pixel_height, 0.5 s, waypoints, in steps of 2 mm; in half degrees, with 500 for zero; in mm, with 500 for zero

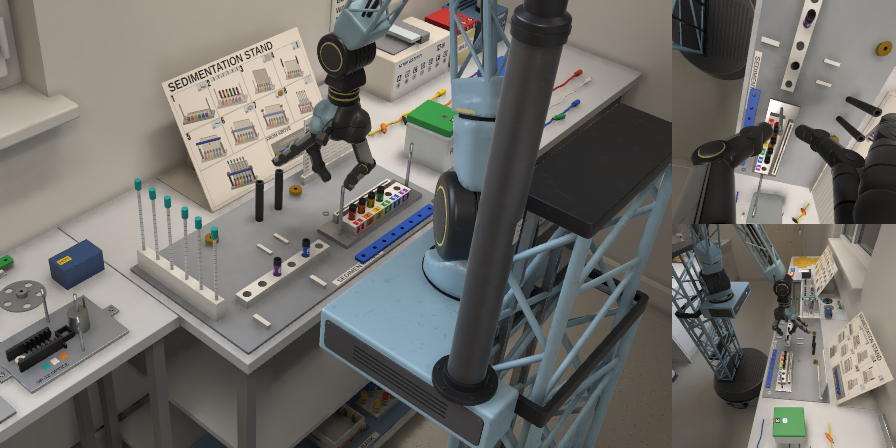R 61 991 1464, 0 100 0, -89 0 46, 29, tips 0 -27 175, 30 123 159, 0 25 178, -30 123 159. Camera 1952, 4 60 80, 100 -6 0

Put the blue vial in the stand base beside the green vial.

R307217450500506500501t500499500i500503497m500500500r500503497
